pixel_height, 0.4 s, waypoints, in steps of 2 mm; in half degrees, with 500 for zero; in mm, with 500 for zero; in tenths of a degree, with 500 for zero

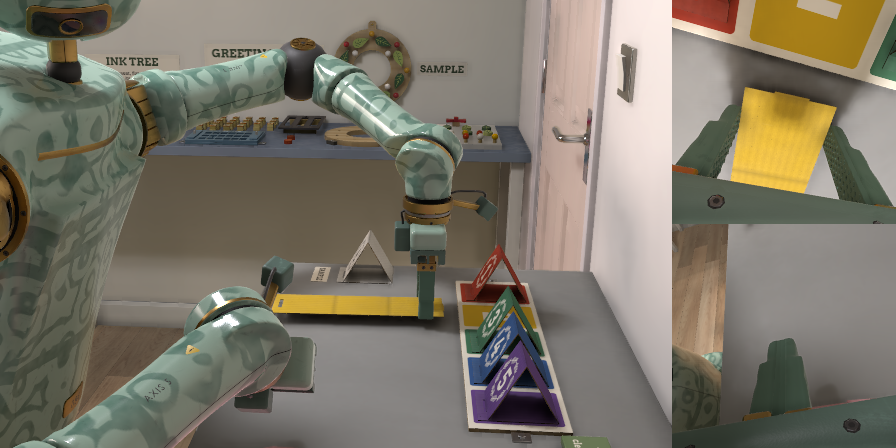R -70 439 888, 6 57 82, 100 1 -8, 0. L 127 480 1224, 0 100 1, -6 1 -100, 68. Base. Camera 1200, 0 29 96, 100 0 0

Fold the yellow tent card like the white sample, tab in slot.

R269378380500500500501 L428327360499502500496 B500500500
